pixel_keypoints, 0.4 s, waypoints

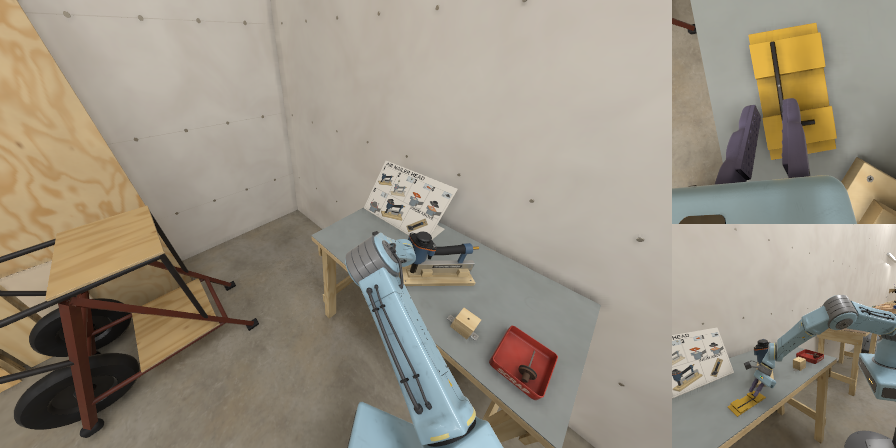R 167 147 965, -33 23 91, 76 -51 41, 22. Camera 1582, 0 -78 -63

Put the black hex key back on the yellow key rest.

R559547410534559411548542430
